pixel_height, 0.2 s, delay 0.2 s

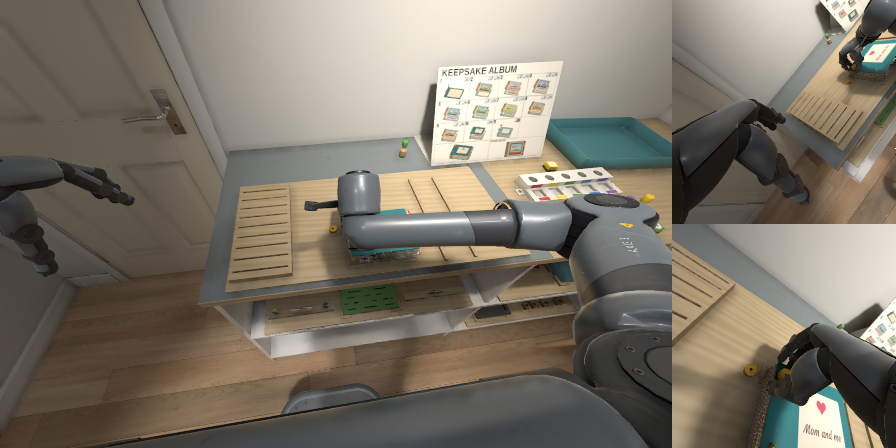R 30 501 414, 0 100 0, 5 -1 100, 30, tips 23 24 123, 26 73 124, 6 68 124, -13 40 65. L -335 268 203, 0 100 0, -21 0 -98, 96, tips 17 13 122, 29 -106 123, 6 -107 125, -18 -107 121. Base. Head -8 52. Camera 574, 0 79 62, 100 0 0

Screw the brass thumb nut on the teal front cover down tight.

R349217072500406499486t495509498i500495499m500497499r500500496 L086226307500500500500t500500500i500500500m500500500r500500500 B500500499
